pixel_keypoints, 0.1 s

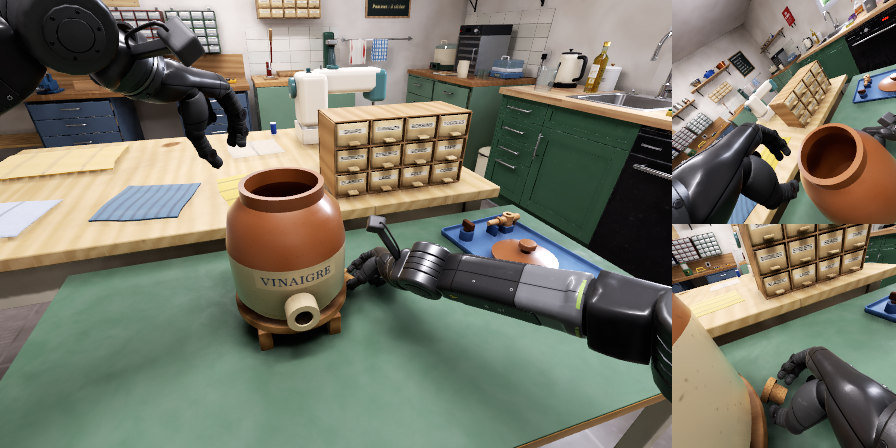R 32 113 696, -69 50 53, 34 -42 84, 38, tips 15 20 124, 23 73 125, 6 73 125, -10 40 66, -21 39 59. L -156 -107 468, 12 68 72, -33 71 -62, 36, tips 15 -21 124, 24 -72 125, 7 -73 125, -10 -40 66, -21 -39 59. Base. Camera 468, -1 -86 -50

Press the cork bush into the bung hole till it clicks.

R558541502511590505518570498t500505500i500495500m500496501r500500500l500500500 L352254501380402504399371498t500500500i500501500m500501500r500499500l500500499 B500500500
